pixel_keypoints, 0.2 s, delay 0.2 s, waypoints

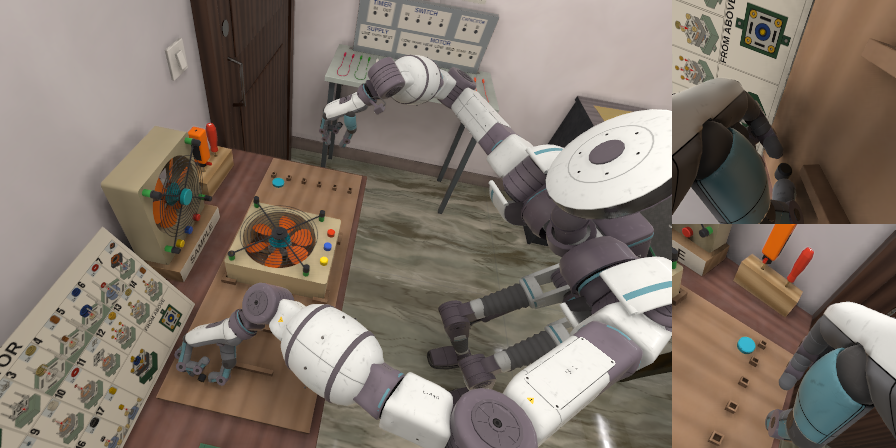R -2 -265 1149, -11 65 75, -98 -21 4, 13, tips 22 34 153, 23 82 154, 9 54 93. L -300 345 800, -25 96 14, 96 26 -9, 14, tips 24 -34 133, 26 -83 136, 9 -54 93. Base. Camera 1697, 11 -66 -74

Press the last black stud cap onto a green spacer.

R503325501505377500493374500t500500500i500500500m500500501 L376657500371733502360727502t500497500i500504500m500500499 B499500500
